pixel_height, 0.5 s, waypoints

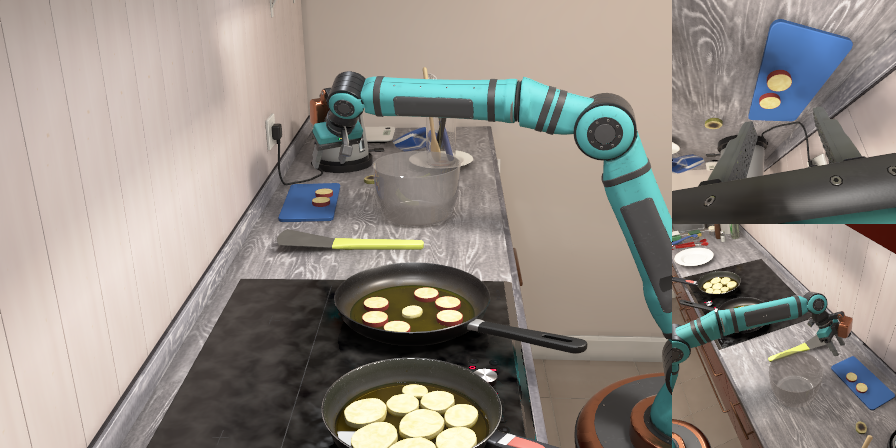R -47 571 1877, -25 82 52, -91 0 -42, 60. Camera 717, -2 37 93, 100 5 0

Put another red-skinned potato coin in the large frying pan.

R319182063501518500500
